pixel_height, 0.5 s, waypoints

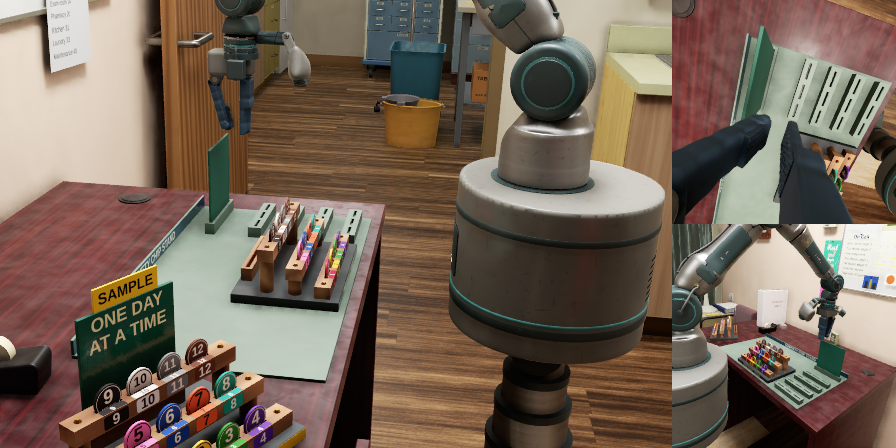R -171 401 1611, 0 100 -2, 99 -1 -14, 16. Base. Camera 616, 1 35 94, 100 -3 0

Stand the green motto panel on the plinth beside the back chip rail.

R221129199502500501500 B500500500
